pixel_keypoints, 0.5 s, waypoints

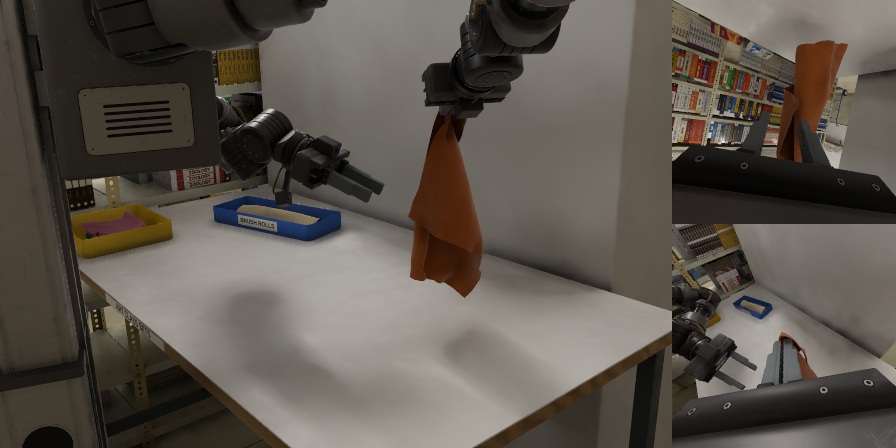R 172 -180 1014, -9 16 98, 99 -8 10, 2. L 55 -55 1076, 84 46 -28, 44 -28 85, 40. Base. Camera 514, -4 -96 -29

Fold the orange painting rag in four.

R633280500605324500616324500 L489371470560412473548423474 B500500500
